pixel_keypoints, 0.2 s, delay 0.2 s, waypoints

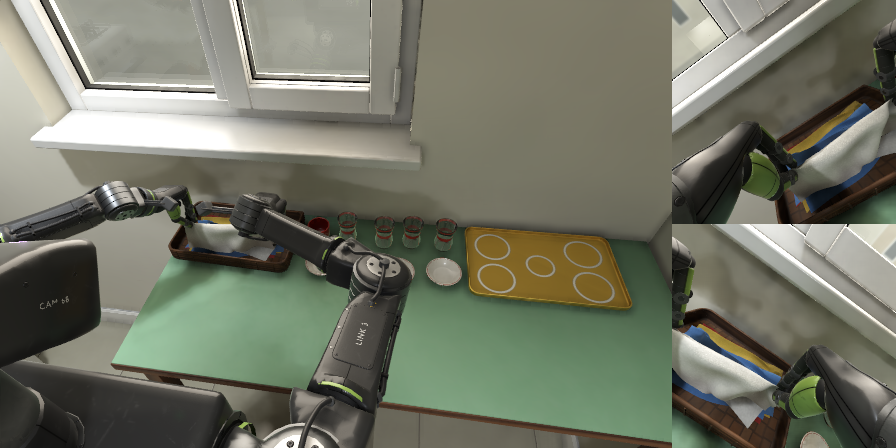R -175 4 1008, -4 56 82, 11 -82 56, 0, tips 17 38 124, 17 51 126, 5 47 124, -10 43 56, -22 42 51. L -365 -14 1037, 20 59 78, -21 81 -55, 0, tips 18 -31 124, 25 -45 124, 6 -44 124, -10 -43 56, -22 -42 51. Base. Camera 819, -5 -70 -71

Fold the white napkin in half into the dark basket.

R427456525430506521432493524t501524490i503484494m500491495r500500500l500500500 L336442525358494522360484522t500475491i495509496m498509495r500500500l500500500 B500500500
